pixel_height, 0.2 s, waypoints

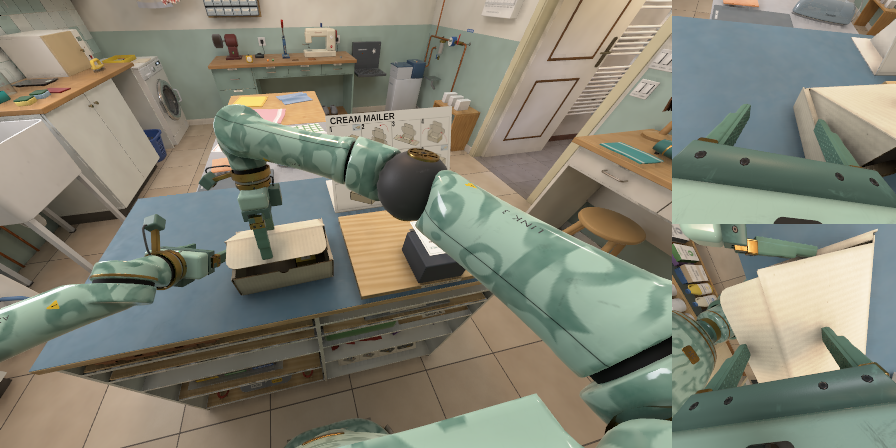R -146 368 317, 6 96 -26, -21 27 94, 101. L -301 433 334, 7 62 79, 100 1 -9, 90. Base. Head -12 46. Camera 524, 0 72 70, 100 0 0

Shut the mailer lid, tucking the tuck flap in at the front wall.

R268238150511500502494 L210251086500500500500 B500500500
